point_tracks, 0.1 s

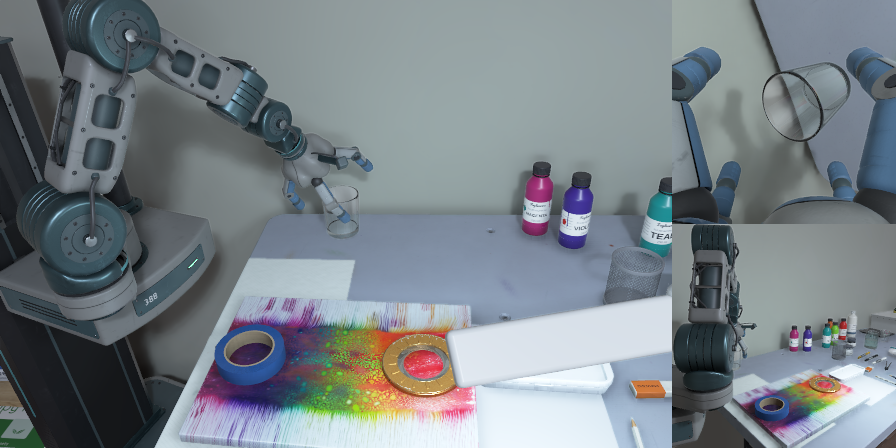R -8 -82 1144, 44 38 82, -85 46 24, 146, tips 0 -83 157, 82 0 158, 0 83 158, -83 0 158. Camera 634, -8 -86 -51
0: (303.5, 156.6, 1.046)
1: (365.7, 164.7, 1.124)
2: (297.9, 202.7, 1.165)
3: (0.000, -0.083, 0.157)
4: (0.082, 0.000, 0.158)
5: (0.000, 0.083, 0.158)
6: (-0.083, 0.000, 0.158)

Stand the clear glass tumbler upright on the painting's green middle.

0: (304.1, 157.9, 1.048)
1: (362.8, 167.8, 1.128)
2: (301.6, 202.0, 1.165)
3: (0.000, -0.070, 0.158)
4: (0.071, 0.000, 0.158)
5: (0.000, 0.072, 0.158)
6: (-0.072, 0.000, 0.158)
